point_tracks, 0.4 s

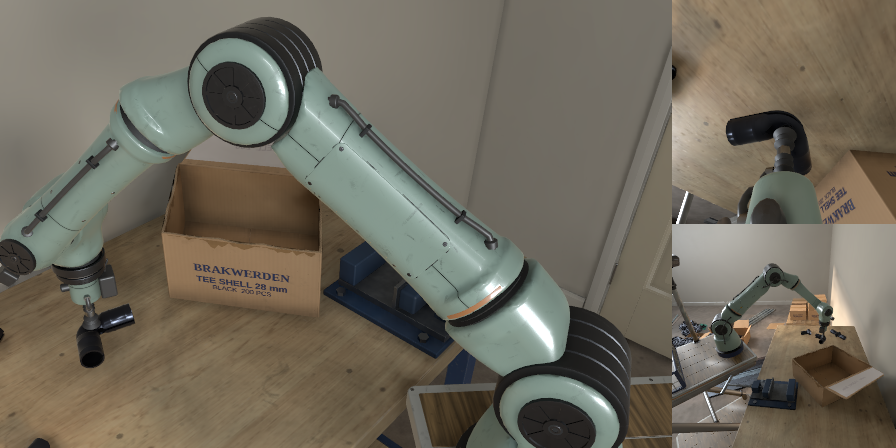R -353 147 940, -5 83 55, -43 -51 74, 0. Camera 731, 5 -83 -55
0: (77.4, 257.7, 0.874)
1: (92.8, 328.6, 0.932)
2: (90.7, 319.9, 0.947)

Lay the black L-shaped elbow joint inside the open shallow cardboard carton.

0: (77.0, 256.2, 0.873)
1: (92.6, 327.4, 0.932)
2: (90.6, 318.7, 0.947)
